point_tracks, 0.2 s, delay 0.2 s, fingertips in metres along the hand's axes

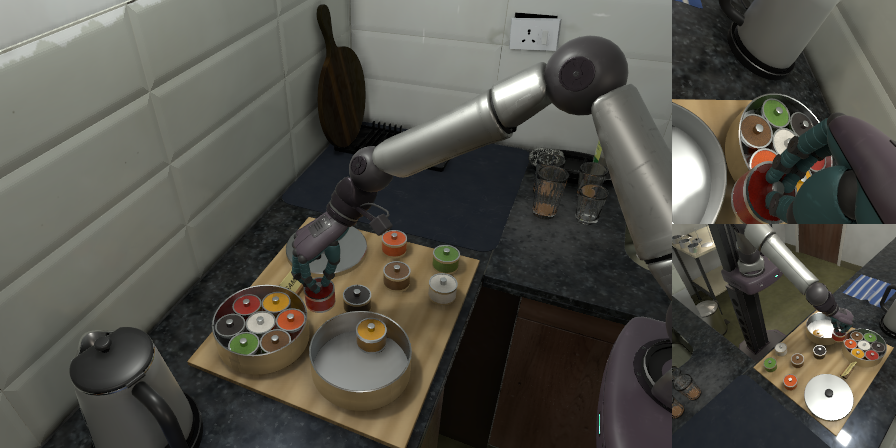R -31 108 995, 5 79 62, -93 25 -25, 5, tips 15 37 124, 24 56 126, 6 57 125, -10 42 56, -22 42 51. Base. Camera 834, -5 -79 -61
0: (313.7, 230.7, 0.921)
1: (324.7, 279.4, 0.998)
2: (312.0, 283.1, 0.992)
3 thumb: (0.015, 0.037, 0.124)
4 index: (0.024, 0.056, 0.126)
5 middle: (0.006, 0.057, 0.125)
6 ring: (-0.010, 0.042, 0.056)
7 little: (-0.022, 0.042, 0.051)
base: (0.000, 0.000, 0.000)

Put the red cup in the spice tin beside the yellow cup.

0: (334.9, 253.6, 0.892)
1: (342.9, 302.1, 0.969)
2: (333.1, 306.3, 0.962)
3 thumb: (0.016, 0.048, 0.121)
4 index: (0.023, 0.050, 0.124)
5 middle: (0.006, 0.051, 0.123)
6 ring: (-0.010, 0.043, 0.056)
